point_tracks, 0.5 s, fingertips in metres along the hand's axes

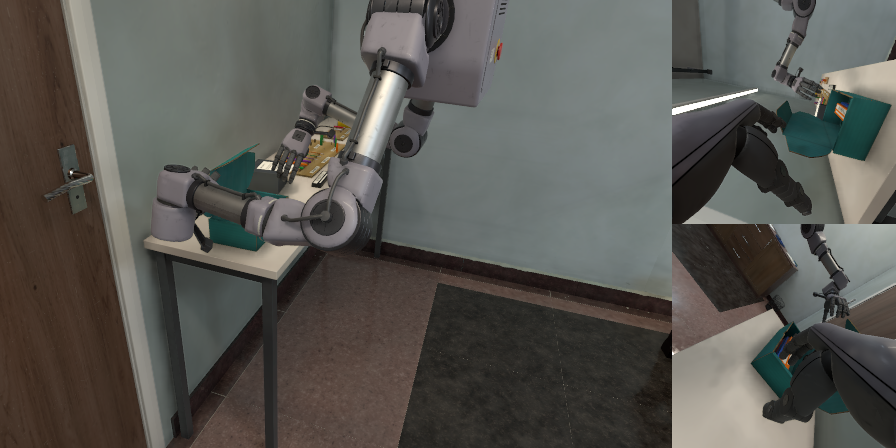R -136 -148 1406, -35 88 33, -11 31 -94, 66, tips 15 5 124, 24 86 125, 5 86 125, -14 86 122, -36 87 109. L -314 -50 1050, -45 14 88, -53 75 -39, 96, tips 15 12 123, 26 -104 125, 5 -106 125, -16 -106 122, -39 -99 105. Base. Camera 624, 5 -89 -45
0: (303.1, 137.5, 1.366)
1: (293.0, 171.6, 1.446)
2: (287.2, 177.5, 1.365)
3 thumb: (0.015, 0.005, 0.124)
4 index: (0.024, 0.086, 0.125)
5 middle: (0.005, 0.086, 0.125)
6 ring: (-0.014, 0.086, 0.122)
7 little: (-0.036, 0.087, 0.109)
10: (207.8, 190.4, 0.944)
11: (180.1, 220.2, 1.028)
12: (213.3, 182.9, 1.073)
13 thumb: (0.015, 0.012, 0.123)
14 index: (0.026, -0.104, 0.125)
15 middle: (0.005, -0.106, 0.125)
16 ring: (-0.016, -0.106, 0.122)
17 little: (-0.039, -0.099, 0.105)
base: (0.000, 0.000, 0.000)

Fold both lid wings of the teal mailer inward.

0: (305.3, 129.8, 1.419)
1: (287.2, 156.3, 1.513)
2: (279.2, 164.0, 1.405)
3 thumb: (0.015, -0.011, 0.123)
4 index: (0.026, 0.103, 0.125)
5 middle: (0.005, 0.106, 0.125)
6 ring: (-0.016, 0.105, 0.122)
7 little: (-0.040, 0.100, 0.104)
10: (202.2, 193.0, 0.952)
11: (164.7, 224.6, 1.012)
12: (200.7, 193.1, 1.079)
14 index: (0.026, -0.105, 0.125)
17 little: (-0.040, -0.102, 0.103)
